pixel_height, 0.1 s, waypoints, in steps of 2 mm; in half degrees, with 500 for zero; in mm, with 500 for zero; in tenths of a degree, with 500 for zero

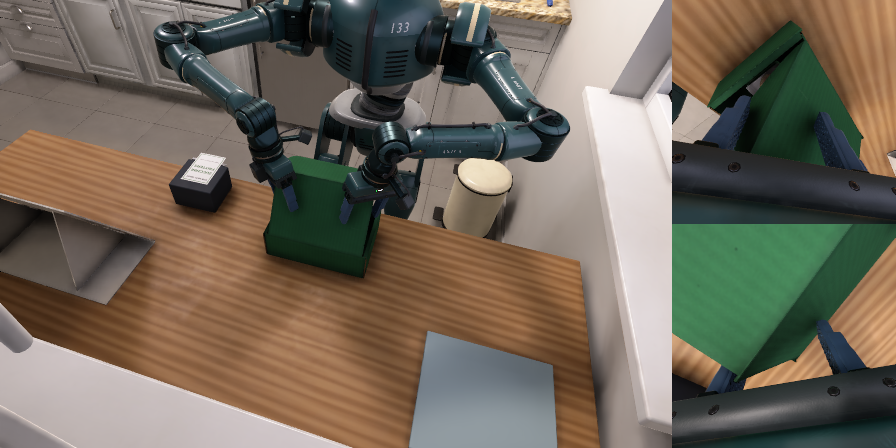R -99 668 667, 20 98 -6, 55 -16 -82, 68. L 72 668 618, -20 98 5, -90 -16 -41, 70. Base. Camera 1621, 2 75 66, 100 -3 0

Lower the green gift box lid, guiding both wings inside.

R284196474500499501512 L359213474500499499510 B500500500
